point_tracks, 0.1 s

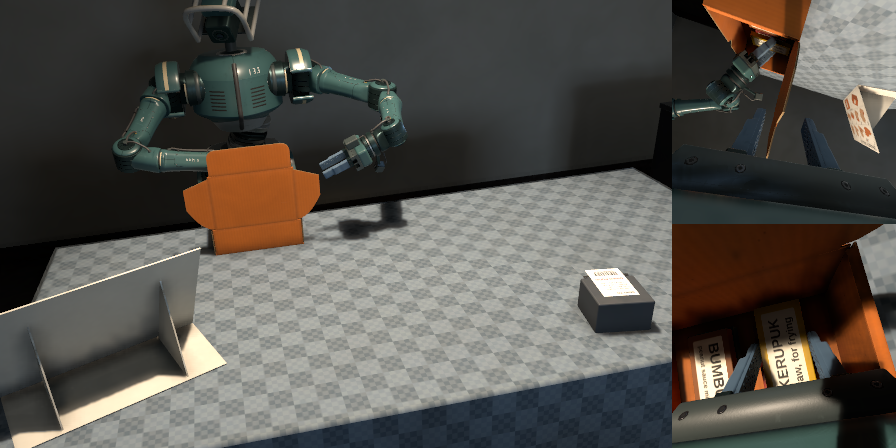R -279 25 1868, 14 99 -8, -99 13 -11, 58. L -27 -150 1752, -88 47 8, 18 49 -85, 46. Base. Camera 853, -6 -90 -44
0: (233.9, 191.0, 1.878)
1: (252.4, 229.8, 1.872)
2: (225.8, 233.3, 1.864)
10: (364.1, 147.3, 1.742)
11: (327.3, 173.3, 1.724)
12: (323.2, 163.2, 1.780)
base: (0.000, 0.000, 0.000)

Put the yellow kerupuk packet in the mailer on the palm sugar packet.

0: (233.9, 191.4, 1.879)
1: (251.7, 230.4, 1.874)
2: (226.4, 233.6, 1.866)
10: (364.1, 147.4, 1.742)
11: (327.3, 173.5, 1.724)
12: (323.2, 163.3, 1.780)
